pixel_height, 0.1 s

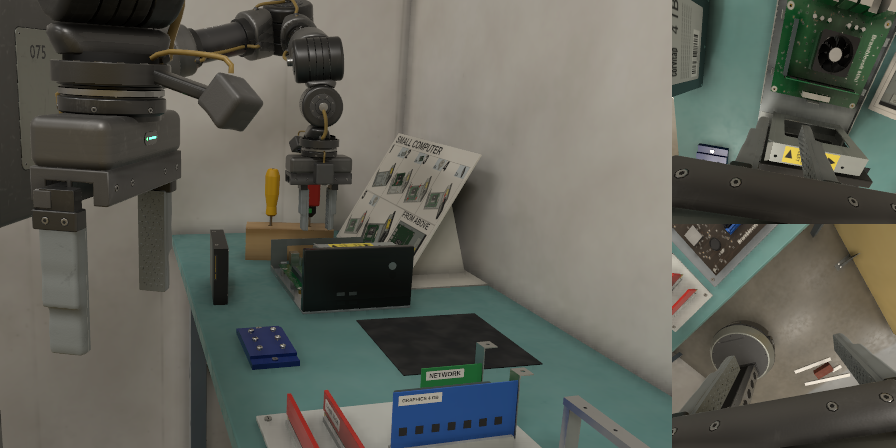R -136 152 435, 0 100 0, -15 0 -99, 110. L -23 269 1227, 1 100 0, 96 -1 28, 36. Base. Camera 411, 1 21 98, 100 -4 0

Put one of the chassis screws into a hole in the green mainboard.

R117298259 L307225147500501500484 B500500500
